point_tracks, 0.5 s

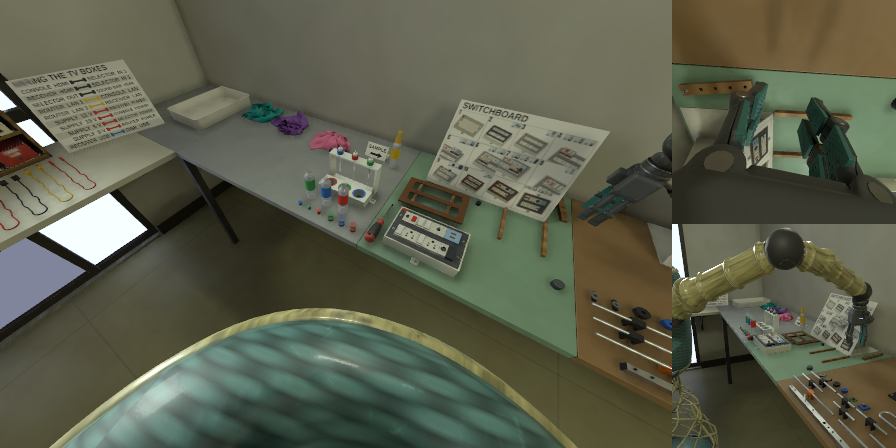R 763 -36 664, -5 60 80, -71 54 -45, 50. Base. Camera 602, 0 -63 -77
0: (638.3, 180.5, 0.568)
1: (594.6, 205.1, 0.680)
2: (590.0, 217.1, 0.648)
base: (0.000, 0.000, 0.000)

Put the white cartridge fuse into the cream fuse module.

0: (627.7, 157.0, 0.645)
1: (590.7, 182.2, 0.756)
2: (583.8, 191.1, 0.729)
